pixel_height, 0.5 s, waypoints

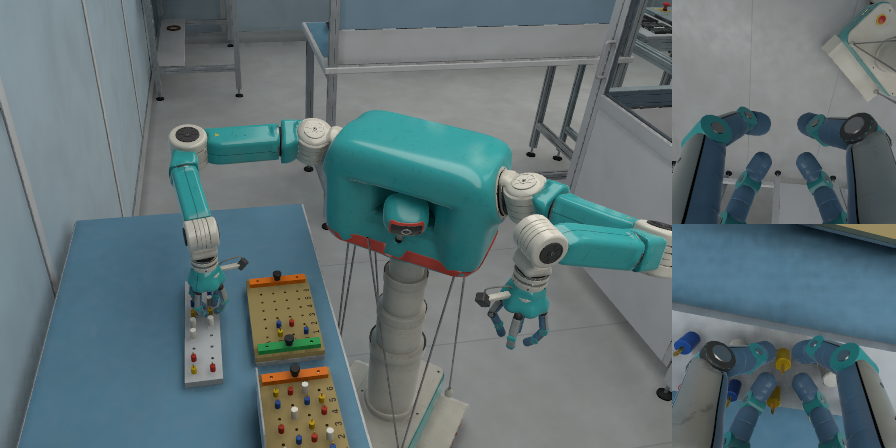R -265 1003 1110, 1 100 1, -38 1 -93, 22, tips 0 -18 123, 17 0 123, 0 18 123, -18 0 123. L 358 802 833, 0 100 -1, -89 0 46, 32, tips 0 22 123, 22 0 123, 0 -23 124, -23 0 123. Base. Camera 1045, 2 56 83, 100 -4 0

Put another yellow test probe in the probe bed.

R209309034500500500495t500504500i496500500m500497500r505500500 L514334243501500501501t500500500i500500500m500500500r500500500 B500500500
